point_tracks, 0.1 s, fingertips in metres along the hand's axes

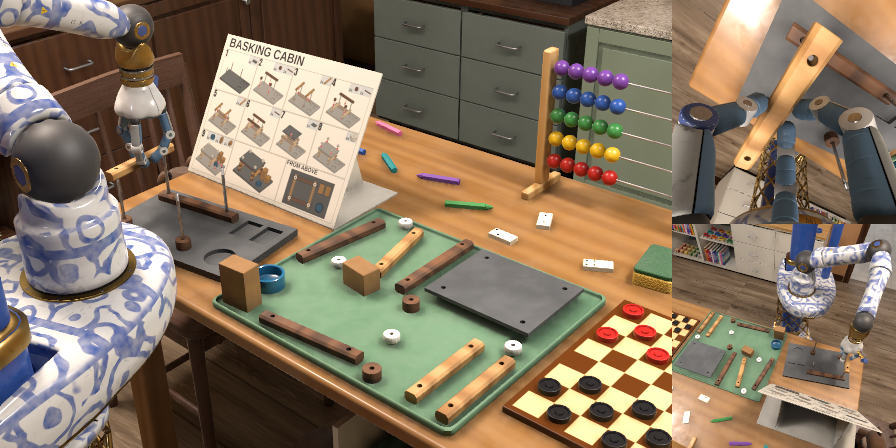R -356 -125 1716, -1 87 50, 82 29 -49, 21, tips 0 -24 147, 13 10 145, -12 10 145. Base. Camera 840, -4 -87 -48
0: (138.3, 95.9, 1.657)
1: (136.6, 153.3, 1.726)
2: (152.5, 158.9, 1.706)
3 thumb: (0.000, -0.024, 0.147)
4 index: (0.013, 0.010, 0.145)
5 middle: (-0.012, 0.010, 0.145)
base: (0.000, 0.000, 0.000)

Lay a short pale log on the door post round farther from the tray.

0: (138.0, 97.2, 1.657)
1: (139.6, 155.3, 1.724)
2: (149.8, 159.0, 1.711)
3 thumb: (0.000, -0.017, 0.144)
4 index: (0.012, 0.006, 0.143)
5 middle: (-0.009, 0.005, 0.143)
